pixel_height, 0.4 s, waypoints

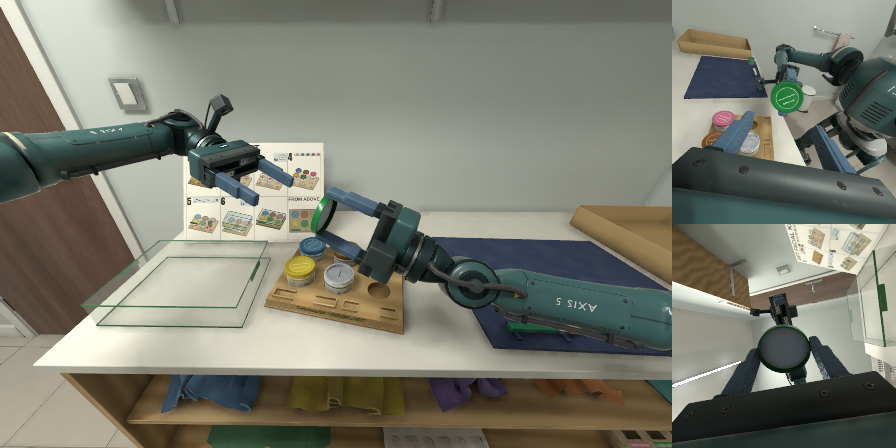R -10 167 319, -88 -26 40, -24 97 10, 68. L -110 140 371, 84 34 -41, -44 -1 -90, 81. Base. Camera 400, 0 49 87, 100 0 0

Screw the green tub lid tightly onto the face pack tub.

R299201246506501509490 L269187259 B500500500
